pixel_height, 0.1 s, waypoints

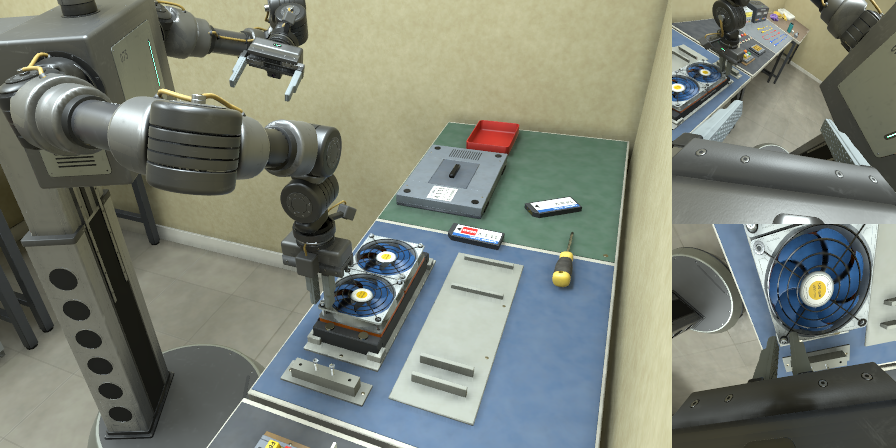R -69 636 757, 1 100 -1, 90 -1 -44, 17. L -184 381 1142, -30 38 -88, -95 -24 22, 110. Base. Camera 717, -4 54 84, 100 7 0

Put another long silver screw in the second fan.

R321295084501499501500 L260086336
